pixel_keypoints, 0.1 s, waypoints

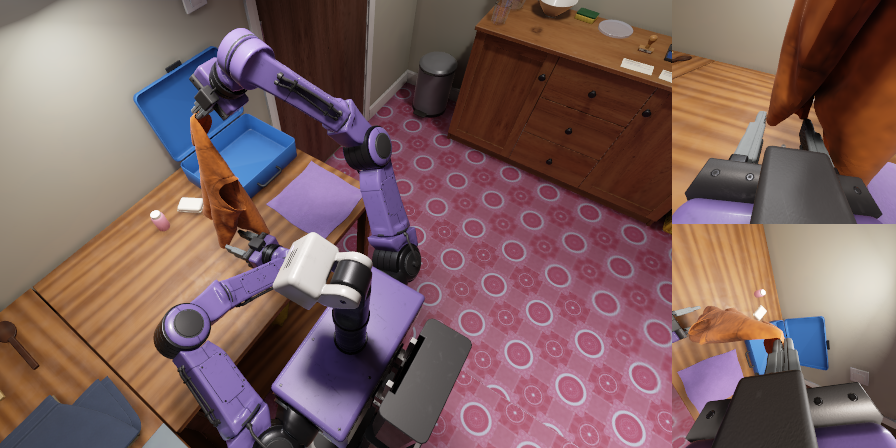R -281 -237 783, -63 17 75, -59 -74 -33, 3. L -290 52 1099, -85 -26 46, 48 -73 48, 48. Base. Camera 1085, -3 -55 -83

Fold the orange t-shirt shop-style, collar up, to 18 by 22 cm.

R389291500370338501360320498 L423538515398508511384534511 B500500499
